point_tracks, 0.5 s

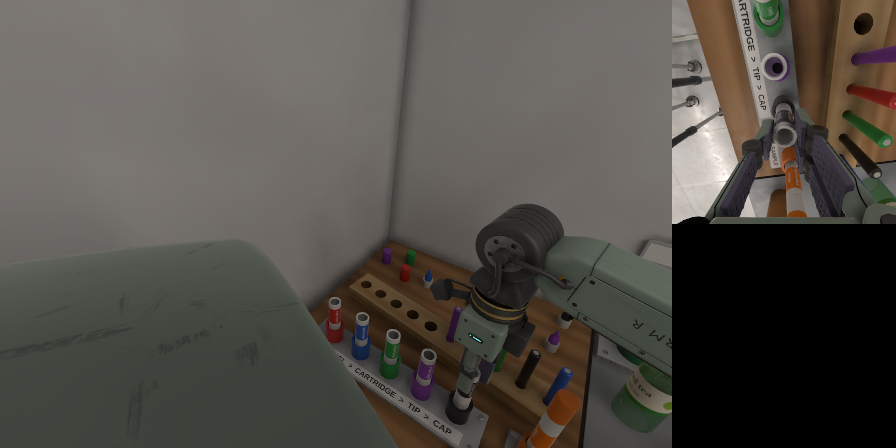R 203 226 485, 1 84 54, 72 -38 58, 22. Base. Camera 1363, 0 -85 -52
0: (489.5, 318.5, 0.420)
1: (463.0, 382.3, 0.472)
2: (476.2, 364.2, 0.497)
base: (0.000, 0.000, 0.000)

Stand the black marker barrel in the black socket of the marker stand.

0: (486.5, 327.2, 0.428)
1: (461.7, 387.7, 0.482)
2: (473.1, 371.8, 0.504)
